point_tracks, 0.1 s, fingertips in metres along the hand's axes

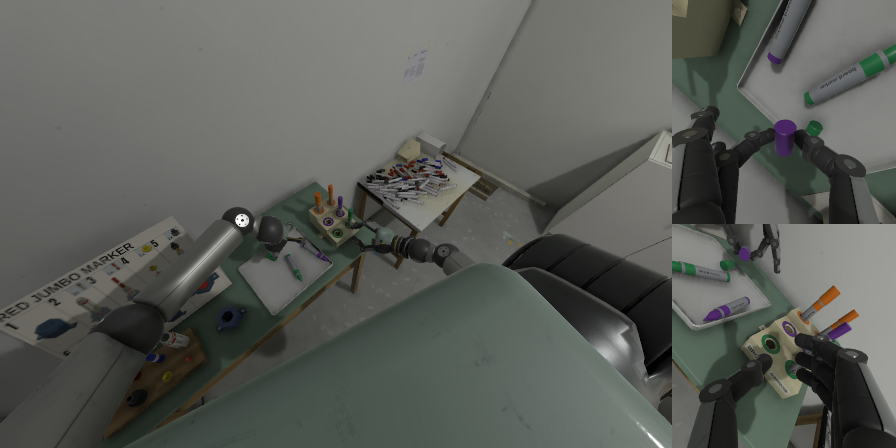R 77 34 835, -81 -21 55, 15 -98 -16, 25, tips 0 -23 145, 23 21 147, 0 21 146, -23 21 146. L -205 69 824, -11 23 97, -18 95 -25, 18, tips 0 20 145, 23 -79 145, 0 -16 146, -23 -77 146. Base. Camera 806, 0 -57 -82
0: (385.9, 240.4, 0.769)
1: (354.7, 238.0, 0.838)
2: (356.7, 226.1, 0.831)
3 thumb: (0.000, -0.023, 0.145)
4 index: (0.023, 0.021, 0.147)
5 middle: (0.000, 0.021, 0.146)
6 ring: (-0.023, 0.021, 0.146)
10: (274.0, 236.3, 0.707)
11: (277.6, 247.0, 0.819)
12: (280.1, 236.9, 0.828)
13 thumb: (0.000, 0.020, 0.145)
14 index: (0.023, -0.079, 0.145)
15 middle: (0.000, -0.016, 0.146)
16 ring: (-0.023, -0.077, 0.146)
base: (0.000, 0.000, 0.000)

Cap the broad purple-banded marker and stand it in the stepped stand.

0: (378.6, 241.3, 0.743)
1: (351.0, 241.6, 0.830)
2: (348.8, 230.5, 0.813)
5 middle: (0.000, 0.020, 0.146)
10: (272.1, 239.0, 0.690)
11: (278.4, 245.1, 0.807)
12: (278.9, 238.8, 0.810)
13 thumb: (0.000, 0.006, 0.140)
15 middle: (0.000, 0.004, 0.137)
